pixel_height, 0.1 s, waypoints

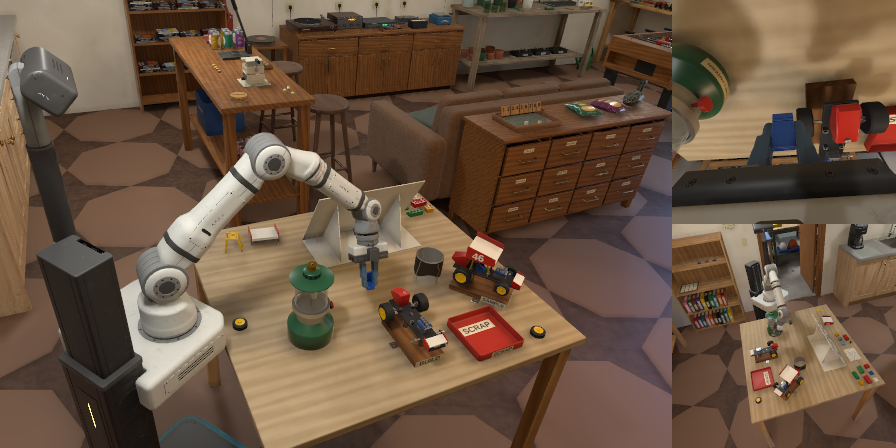R 150 992 1234, 10 93 -35, 92 4 38, 23. Base. Camera 1148, 3 54 84, 100 -5 0

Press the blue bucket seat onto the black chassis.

R387285163505502497477 B501500500
